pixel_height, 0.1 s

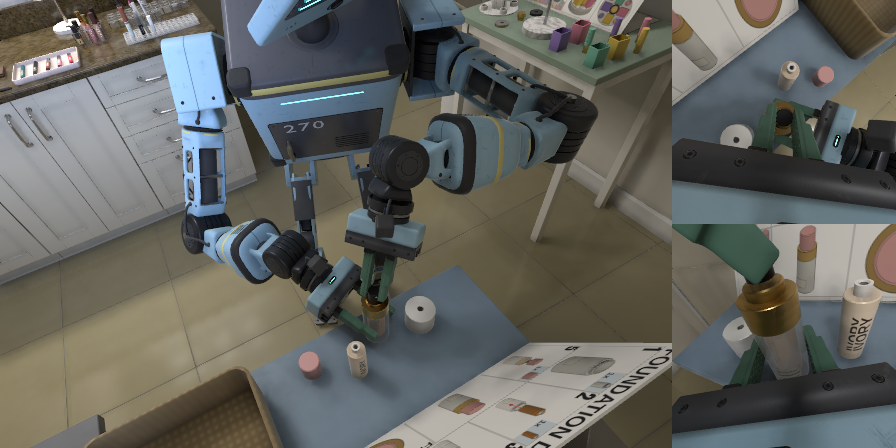R 6 662 366, 78 29 -56, -58 -1 -81, 46. L 1 570 372, -23 83 -50, -91 0 42, 19. Base. Camera 708, -8 74 67, 99 11 0

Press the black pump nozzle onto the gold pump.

R378320045500500501490 L374289138501500499481 B500500500
